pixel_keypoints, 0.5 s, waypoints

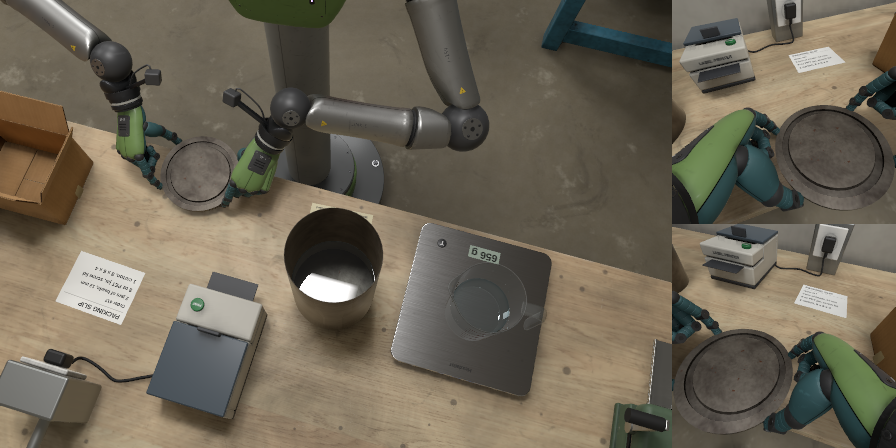R -341 -125 1215, 48 40 79, -30 91 -28, 59, tips 10 -3 124, 11 99 124, 6 44 72, -10 41 64, -21 39 58. L -211 -89 1202, -46 14 88, 26 -92 28, 59, tips 9 3 123, 11 -98 124, 6 -44 73, -10 -41 65, -22 -40 58. Camera 2033, 0 -34 -94

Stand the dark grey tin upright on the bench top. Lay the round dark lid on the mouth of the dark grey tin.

R285363475336392475324433475t505506501i504493502m501500497r499500497l500501497 L408412475392414476381456476t505496501i504508502m500500500r500500500l500500500
